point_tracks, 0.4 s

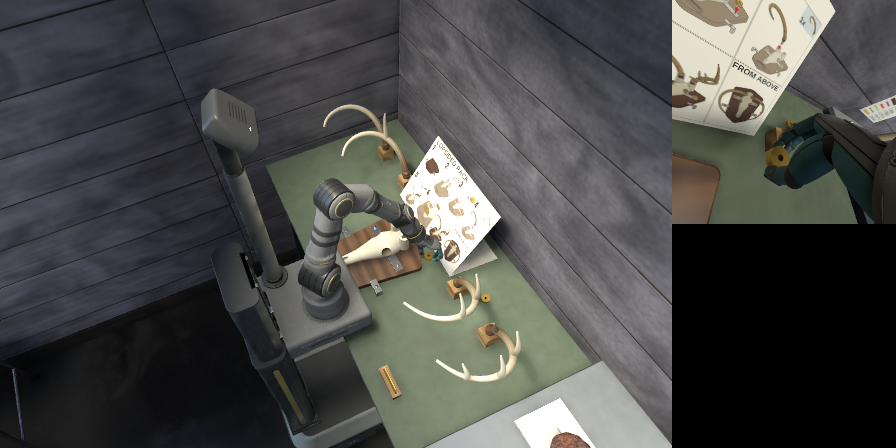R 312 108 1561, 3 64 77, 96 20 -20, 23, tips 13 20 104, 20 55 105, 6 56 105. Base. Camera 1460, -9 -61 -79
0: (432.7, 232.8, 1.469)
1: (421.6, 253.8, 1.565)
2: (434.3, 256.6, 1.556)
3: (0.013, 0.020, 0.104)
4: (0.020, 0.055, 0.105)
5: (0.006, 0.056, 0.105)
base: (0.000, 0.000, 0.000)

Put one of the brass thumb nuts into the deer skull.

0: (400.3, 235.6, 1.527)
1: (395.8, 254.3, 1.627)
2: (403.0, 257.4, 1.616)
3: (0.014, 0.036, 0.100)
4: (0.019, 0.048, 0.104)
5: (0.005, 0.048, 0.102)
